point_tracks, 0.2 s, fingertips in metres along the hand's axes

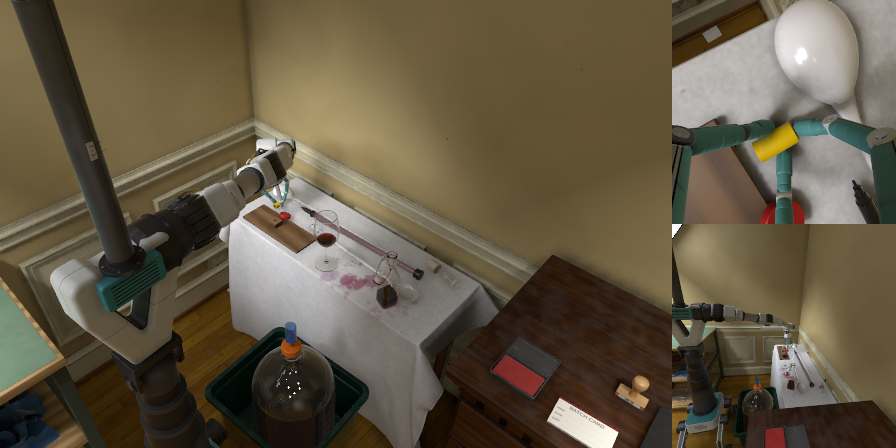R -224 -86 2102, 7 62 78, 98 9 -16, 21, tips 0 -17 199, 14 8 199, -15 9 199. Base. Camera 1992, 2 -77 -64
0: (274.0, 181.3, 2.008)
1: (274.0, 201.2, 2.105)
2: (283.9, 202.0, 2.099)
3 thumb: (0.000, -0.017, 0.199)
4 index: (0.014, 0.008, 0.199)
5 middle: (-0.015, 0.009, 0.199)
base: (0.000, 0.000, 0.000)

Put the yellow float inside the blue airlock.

0: (273.7, 181.0, 2.006)
1: (275.5, 201.1, 2.102)
2: (281.8, 201.6, 2.098)
3 thumb: (0.000, -0.011, 0.197)
4 index: (0.007, 0.004, 0.197)
5 middle: (-0.007, 0.003, 0.196)
